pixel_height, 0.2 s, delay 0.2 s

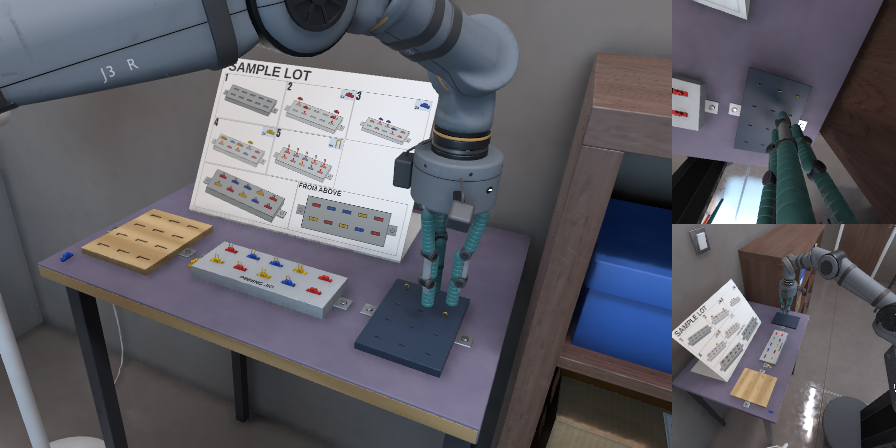R 152 385 553, 2 100 2, 82 -3 57, 22. Base. Camera 441, 2 46 89, 100 -4 0

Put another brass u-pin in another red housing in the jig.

R448298047500500498500
